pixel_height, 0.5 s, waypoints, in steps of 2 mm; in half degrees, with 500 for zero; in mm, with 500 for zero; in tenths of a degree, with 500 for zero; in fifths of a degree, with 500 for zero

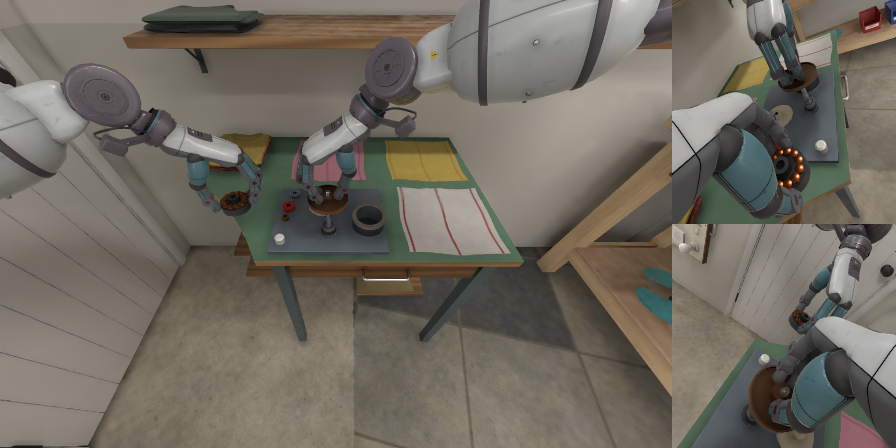R -18 349 407, 0 100 0, -100 0 -3, 23, tips 22 35 153, 34 78 155, 9 79 153. L -227 363 402, 3 100 -8, -89 -1 -46, 56, tips 22 -18 153, 34 -95 155, 9 -95 155. Base. Head 0 48. Camera 1237, 0 74 67, 100 0 0

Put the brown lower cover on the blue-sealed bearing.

R327200431500500500485t502510497i499493498m500497499 L233197438500500500485t500489499i500505500m500505499 B500500500 E499500
